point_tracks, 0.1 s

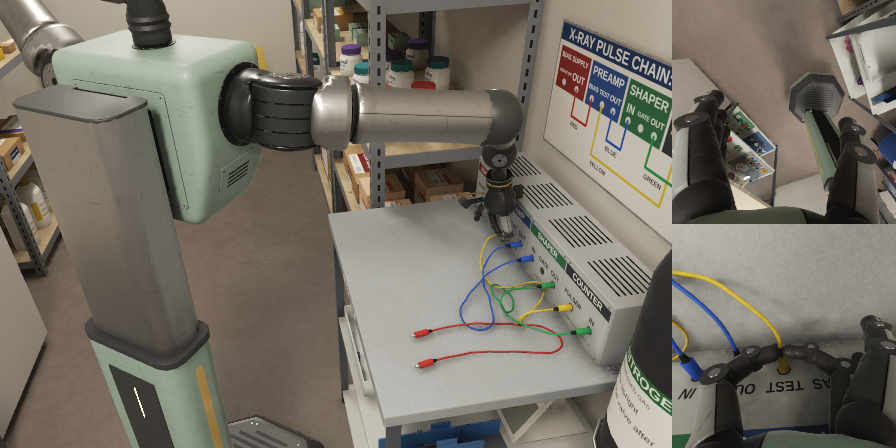R 407 27 1360, 16 81 57, -16 -55 82, 1, tips 0 -13 130, 23 88 140, 0 6 131, -23 88 140. L -445 -290 1409, 4 84 53, 88 22 -42, 126, tips 0 76 145, 23 -74 147, 0 -74 147, -23 -74 147. Camera 819, -4 -84 -54
0: (498.1, 193.7, 1.292)
1: (499.5, 236.2, 1.352)
2: (496.1, 231.5, 1.369)
3: (0.000, -0.013, 0.130)
4: (0.023, 0.088, 0.140)
5: (0.000, 0.006, 0.131)
6: (-0.023, 0.088, 0.140)
10: (153.0, 64.8, 1.345)
11: (184.8, 114.9, 1.379)
12: (142.7, 107.4, 1.440)
13: (0.000, 0.076, 0.145)
14: (0.023, -0.074, 0.147)
15: (0.000, -0.074, 0.147)
16: (-0.023, -0.074, 0.147)

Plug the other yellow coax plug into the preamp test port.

0: (497.7, 193.8, 1.292)
1: (499.3, 236.0, 1.352)
2: (496.1, 231.5, 1.368)
3: (0.000, -0.008, 0.127)
4: (0.023, 0.087, 0.141)
5: (0.000, 0.000, 0.128)
6: (-0.023, 0.087, 0.141)
10: (153.4, 64.7, 1.345)
11: (185.3, 114.8, 1.379)
12: (143.1, 107.3, 1.440)
